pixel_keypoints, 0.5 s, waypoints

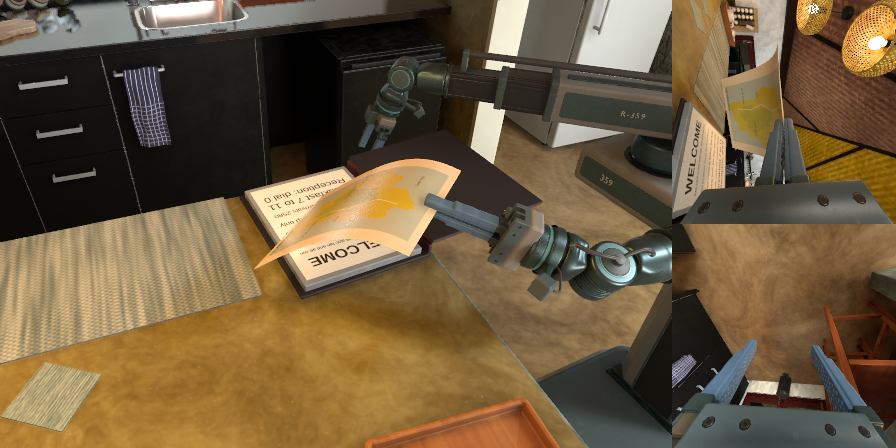R 75 -180 1395, -33 67 66, 10 72 -68, 80. L 128 -24 727, -93 -37 2, 25 -68 -69, 2. Camera 1609, 1 -79 -61

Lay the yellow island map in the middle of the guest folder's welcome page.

R546338500 L596485572536412633534424627
